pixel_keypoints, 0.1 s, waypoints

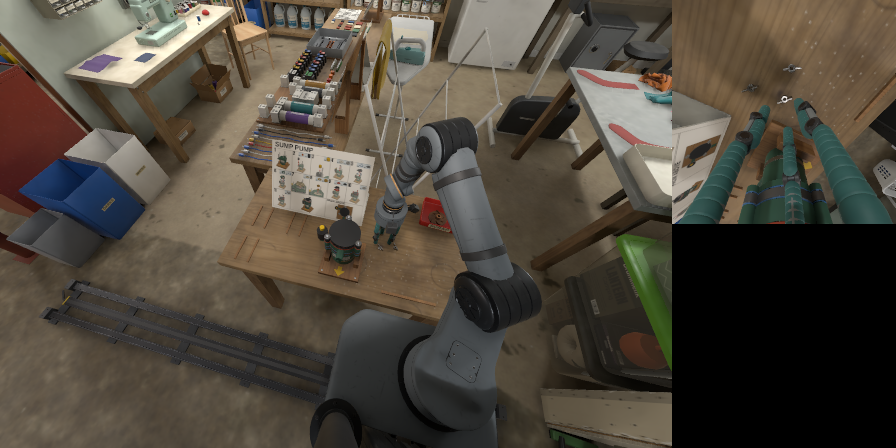R 180 53 947, 0 55 83, 84 46 -31, 44. Base. Head 15 57. Camera 914, 0 -54 -84

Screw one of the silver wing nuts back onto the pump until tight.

R550501533537520528552530532 B500500500 E498500
